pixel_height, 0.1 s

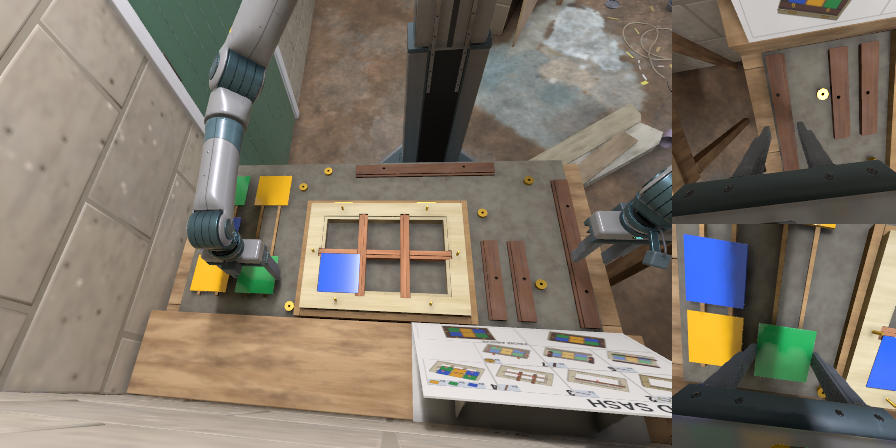R -318 827 293, 0 100 0, 100 0 -8, 99. L 456 789 284, 0 100 0, -100 0 9, 49. Base. Camera 881, -12 89 45, 99 13 0

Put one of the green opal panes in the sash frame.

R254265093500500500490 L591255092 B500500500
